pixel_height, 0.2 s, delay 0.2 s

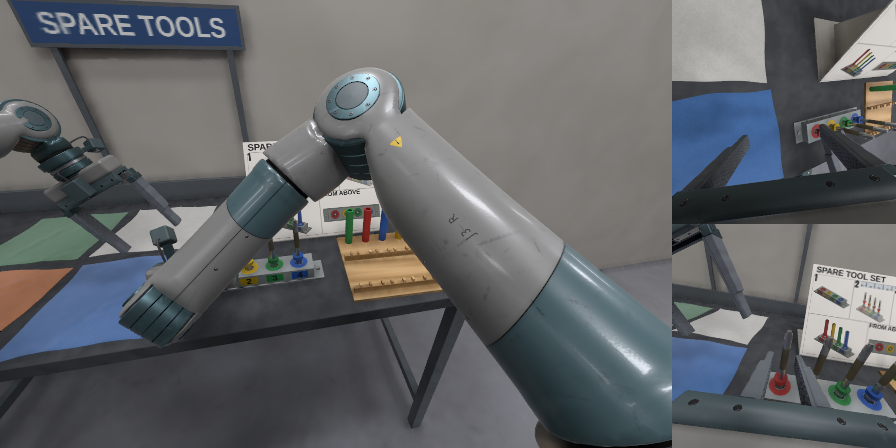R -270 350 450, -20 35 92, 98 0 21, 38. L -426 319 472, 42 91 8, 88 -42 19, 128. Base. Head -11 32. Camera 449, 0 53 85, 100 0 0

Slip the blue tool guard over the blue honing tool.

R217255114 L148233130500500500500 B500500500
